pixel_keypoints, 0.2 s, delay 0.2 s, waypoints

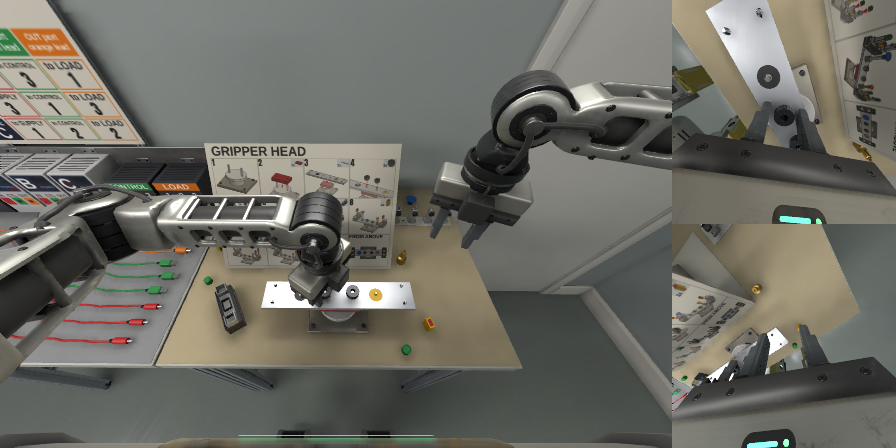R 200 20 390, 0 66 75, 91 32 -28, 42. L -23 134 446, 0 66 75, 58 -62 53, 36. Base. Head 0 49. Camera 1360, 0 -66 -75

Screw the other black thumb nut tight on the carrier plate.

R648434495595508498632525499 L484550499491593478485605522 B500500500 E500496
